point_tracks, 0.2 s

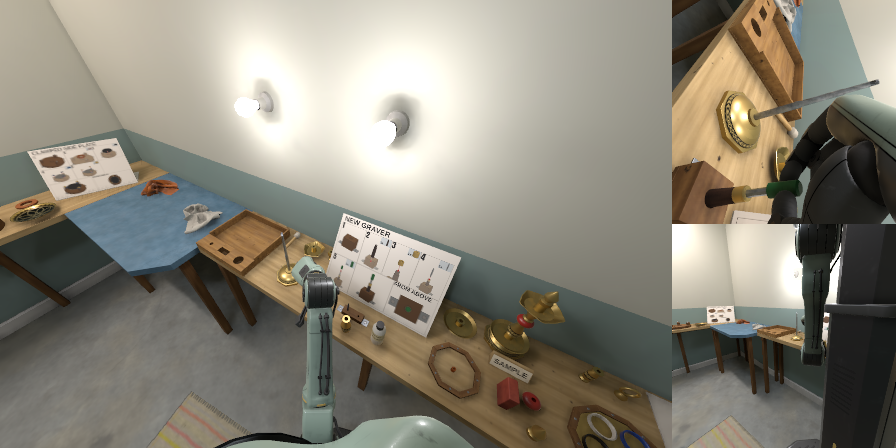R -75 197 791, 28 37 88, -71 -54 45, 0, tips 21 42 128, 25 68 130, 8 54 76, -14 51 68. Base. Head -48 40. Camera 785, 0 -77 -64
0: (299.5, 272.9, 0.685)
1: (315.7, 280.7, 0.786)
2: (311.9, 277.0, 0.795)
3: (0.021, 0.042, 0.128)
4: (0.025, 0.068, 0.130)
5: (0.008, 0.054, 0.076)
6: (-0.014, 0.051, 0.068)
base: (0.000, 0.000, 0.000)
head: (-0.836, 0.699)

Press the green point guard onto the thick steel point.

0: (299.8, 274.9, 0.692)
1: (315.9, 282.6, 0.793)
2: (312.1, 278.9, 0.803)
3: (0.027, 0.064, 0.116)
4: (0.030, 0.047, 0.117)
5: (0.008, 0.054, 0.075)
6: (-0.014, 0.052, 0.067)
